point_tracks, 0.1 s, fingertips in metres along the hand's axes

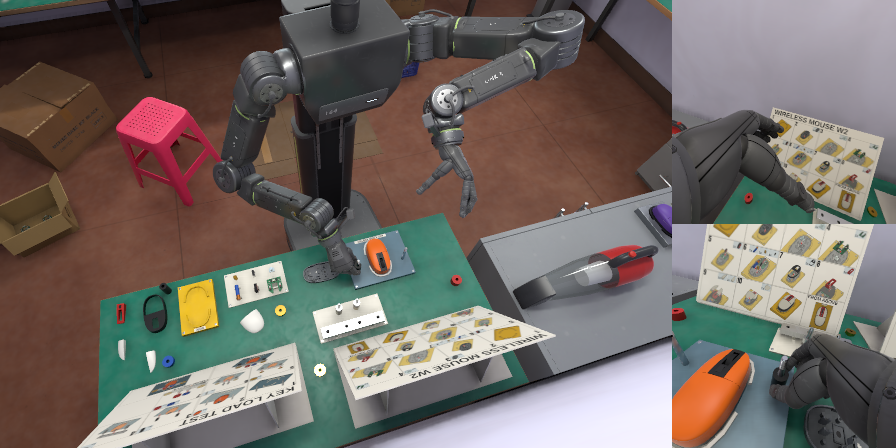R 59 122 1071, 48 38 79, 15 85 -50, 6, tips 13 27 104, 14 53 105, 6 38 53, -9 36 47, -19 36 43. L 221 -47 789, -42 87 26, -81 -49 33, 81, tips 13 10 103, 18 -89 104, 3 -89 105, -11 -90 102, -24 -88 86. Base. Camera 1028, 0 -50 -87
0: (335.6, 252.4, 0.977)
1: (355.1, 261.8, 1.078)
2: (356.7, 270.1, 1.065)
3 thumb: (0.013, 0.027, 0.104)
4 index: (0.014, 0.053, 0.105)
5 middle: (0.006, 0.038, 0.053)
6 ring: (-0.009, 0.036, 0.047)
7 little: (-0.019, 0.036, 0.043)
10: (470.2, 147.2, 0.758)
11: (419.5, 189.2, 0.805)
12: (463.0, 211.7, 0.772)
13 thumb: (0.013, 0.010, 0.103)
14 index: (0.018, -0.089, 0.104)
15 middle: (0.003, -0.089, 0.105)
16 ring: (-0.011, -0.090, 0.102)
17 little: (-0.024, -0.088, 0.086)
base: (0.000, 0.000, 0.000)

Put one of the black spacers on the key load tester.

0: (335.5, 252.1, 0.975)
1: (355.2, 262.5, 1.075)
2: (356.4, 268.9, 1.065)
3 thumb: (0.014, 0.035, 0.102)
4 index: (0.015, 0.045, 0.103)
5 middle: (0.006, 0.037, 0.053)
7 little: (-0.018, 0.036, 0.043)
10: (470.2, 147.2, 0.758)
11: (419.6, 189.2, 0.805)
12: (463.0, 211.7, 0.772)
